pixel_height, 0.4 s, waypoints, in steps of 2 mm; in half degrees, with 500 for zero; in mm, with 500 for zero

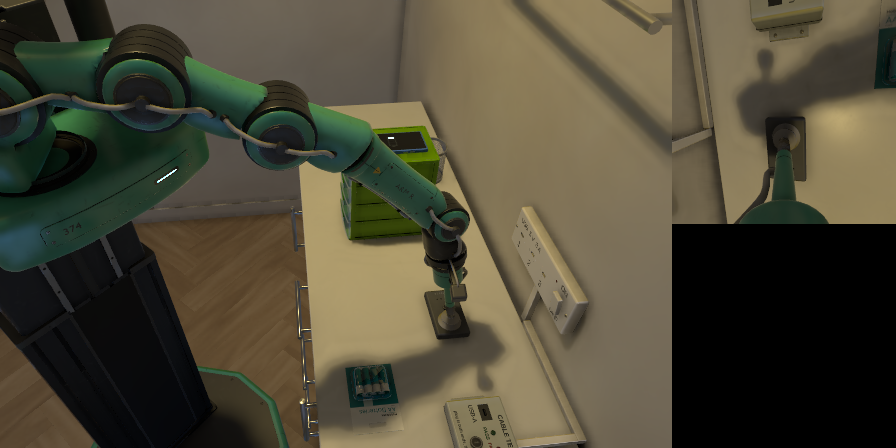R 222 800 560, 19 98 -8, -97 18 -14, 40. Camera 1610, 0 69 73, 100 1 0

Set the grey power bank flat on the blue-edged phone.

R449323405500501500460
